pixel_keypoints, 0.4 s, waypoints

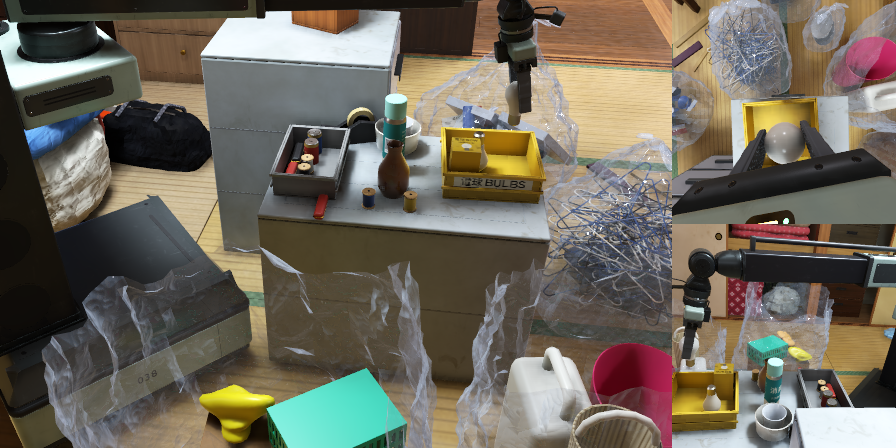R 393 -264 1499, 21 78 59, 5 59 -80, 55. Camera 1343, 0 -81 -59

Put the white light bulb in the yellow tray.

R673296536673357532680380537
